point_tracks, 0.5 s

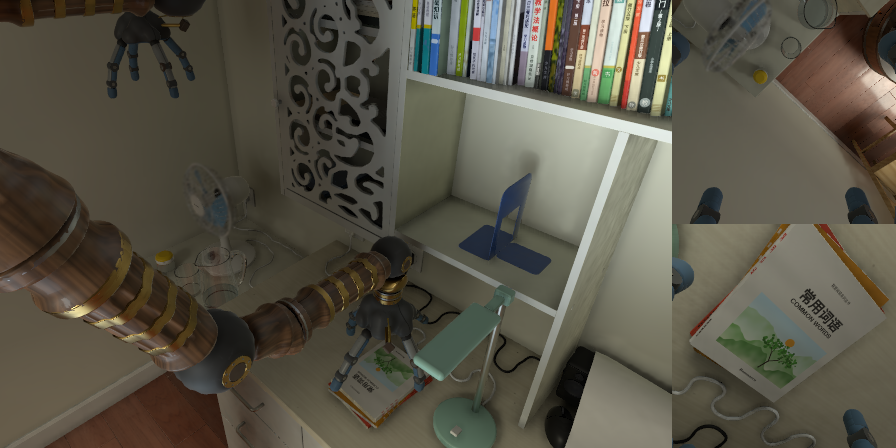R 108 301 1070, 0 84 54, -67 -40 62, 192, tips 0 -106 179, 146 0 157, 0 106 179, -146 0 158. L -487 -376 1242, 0 84 54, 71 38 -60, 195, tips 0 110 179, 110 0 179, 0 -110 179, -110 0 179. Camera 931, 0 -84 -54
0: (384.9, 315.9, 1.005)
1: (417.9, 382.8, 1.004)
2: (350.0, 328.9, 1.137)
3: (0.000, -0.106, 0.179)
4: (0.146, 0.000, 0.157)
5: (0.000, 0.106, 0.179)
6: (-0.146, 0.000, 0.158)
10: (142.2, 34.2, 1.178)
11: (172.5, 90.5, 1.178)
12: (134.3, 74.2, 1.307)
13: (0.000, 0.110, 0.179)
14: (0.110, 0.000, 0.179)
15: (0.000, -0.110, 0.179)
16: (-0.110, 0.000, 0.179)

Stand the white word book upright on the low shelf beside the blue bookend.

0: (383.6, 334.3, 1.035)
1: (411.6, 395.8, 1.042)
2: (353.0, 347.5, 1.160)
3: (0.000, -0.099, 0.180)
5: (0.000, 0.092, 0.180)
10: (142.3, 34.2, 1.178)
11: (172.6, 90.6, 1.178)
12: (134.4, 74.2, 1.307)
